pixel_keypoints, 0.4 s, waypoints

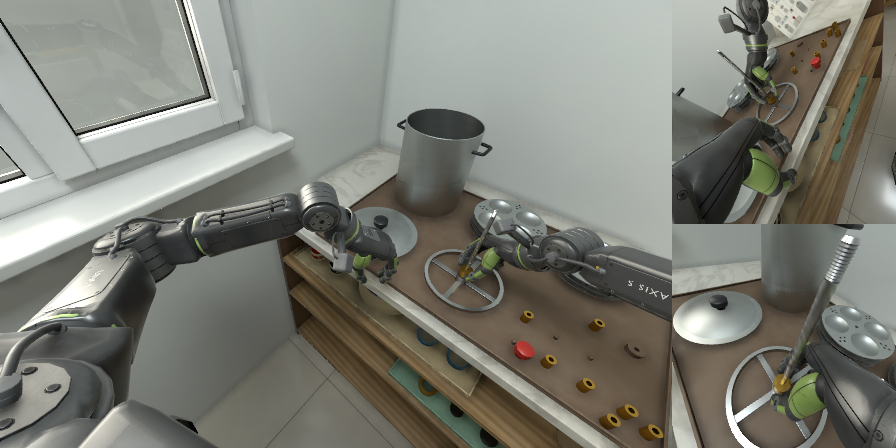R 305 107 656, -42 68 60, 20 -58 79, 31, tips 15 26 124, 23 72 125, 6 72 125, -10 40 66, -21 39 60. L 78 111 597, 0 73 68, -98 13 -14, 24, tips 15 -27 124, 24 -66 125, 6 -66 125, -10 -40 66, -21 -39 60. Base. Camera 1435, 0 -73 -68

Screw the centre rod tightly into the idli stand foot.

R668514509632578504626558496t500505500i500500500m501500500r500500500l500500500 L541518501524579500546574501t500500500i500500500m501500500r500500500l500500500 B500500500
